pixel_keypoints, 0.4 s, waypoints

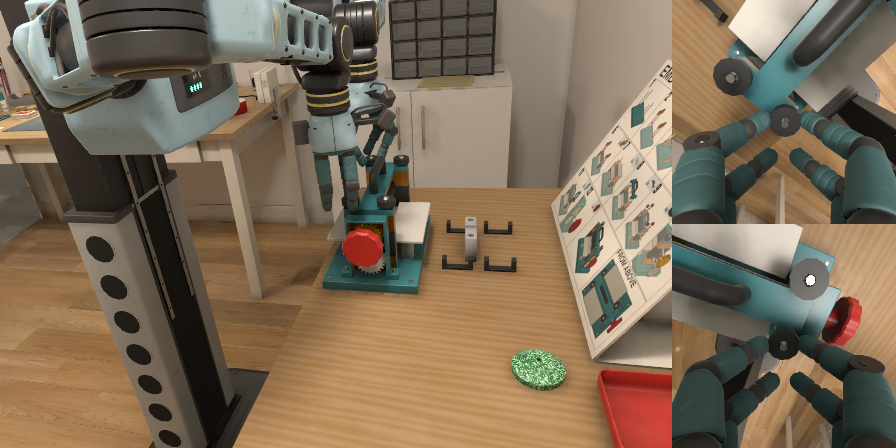R 4 -39 758, 10 88 46, 11 45 -89, 22, tips 18 -19 131, 19 19 131, -19 13 129, -19 -12 129. L 55 -129 916, 10 88 46, -87 30 -38, 22, tips 19 20 131, 19 -19 131, -19 -13 129, -19 13 129. Base. Camera 1257, -10 -88 -46

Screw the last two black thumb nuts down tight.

R497339519511448504498458532t500502500i500497499m500504501r500497501 L534293500531391515545393485t500496499i500505498m500499500r500501500 B500500500
